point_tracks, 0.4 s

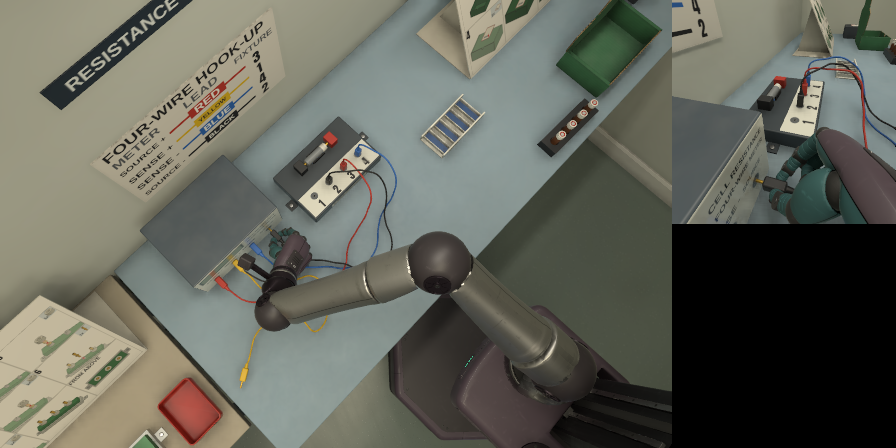R -134 32 1133, -42 -24 88, 71 -69 15, 1, tips 16 35 124, 16 58 125, 7 45 63, -10 43 56, -22 41 51. Base. Camera 1160, 0 -22 -98
0: (295.4, 251.7, 1.028)
1: (274.2, 239.9, 1.132)
2: (280.9, 233.6, 1.135)
3: (0.016, 0.035, 0.124)
4: (0.016, 0.058, 0.125)
5: (0.007, 0.045, 0.063)
6: (-0.010, 0.043, 0.056)
7: (-0.022, 0.041, 0.051)
base: (0.000, 0.000, 0.000)

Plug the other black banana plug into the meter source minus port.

0: (289.2, 247.6, 1.031)
1: (268.8, 236.0, 1.135)
2: (275.0, 230.1, 1.138)
3: (0.021, 0.065, 0.110)
4: (0.022, 0.028, 0.110)
5: (0.007, 0.045, 0.062)
6: (-0.011, 0.042, 0.056)
7: (-0.021, 0.041, 0.052)
